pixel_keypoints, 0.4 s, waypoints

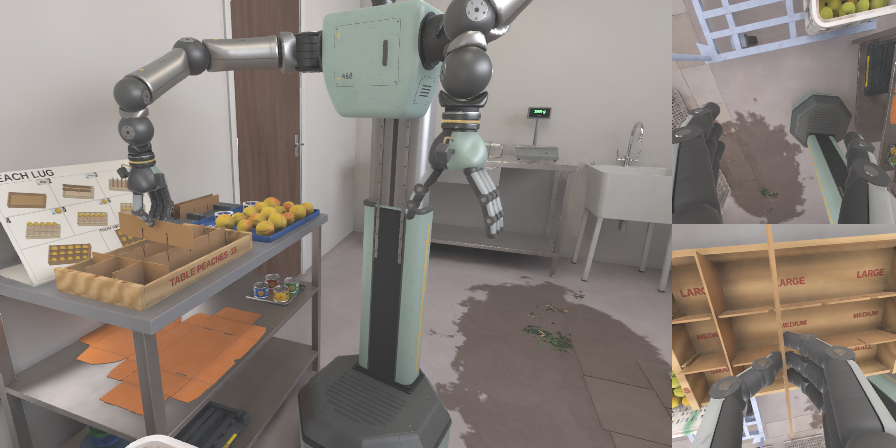R -479 -11 1013, -2 91 40, 38 -37 85, 0, tips 0 -8 144, 23 6 146, 0 7 146, -23 7 146. L 197 -10 664, -2 96 27, -81 -17 55, 126, tips 0 76 145, 23 -74 147, 0 -74 147, -23 -74 147. Base. Camera 421, 2 -96 -27

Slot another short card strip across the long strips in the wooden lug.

R310430500315497499321493500t500516492i500492496m500489495r500490495 L620384501574480501657501501 B500500500
